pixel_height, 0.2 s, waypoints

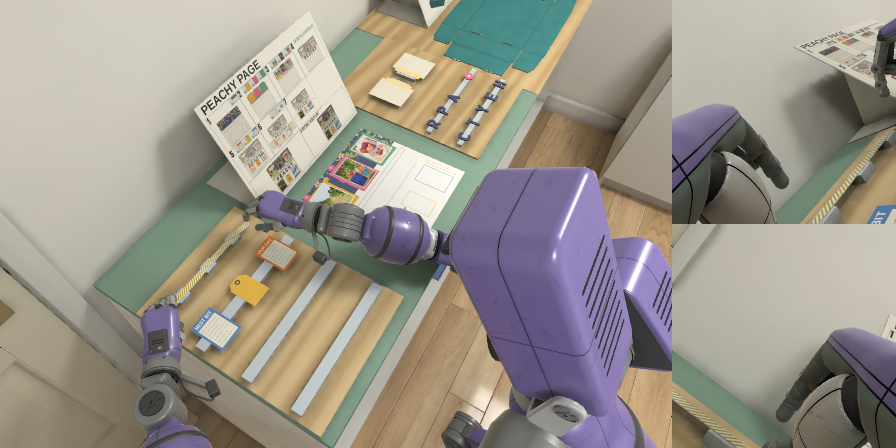R -182 880 616, -63 74 22, -70 -67 25, 9, tips 15 29 125, 15 63 126, 6 44 75, -10 40 66. L -313 881 401, -16 74 65, 17 67 -72, 25, tips 15 -19 125, 15 -73 126, 6 -44 75, -10 -40 66. Base. Camera 947, 0 82 57, 100 0 0

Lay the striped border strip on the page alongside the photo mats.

R253221068500500500501t500500500i500501500m500500500r500500500 L175311067500500500489t500491500i500505500m500500500r500500499 B500500500
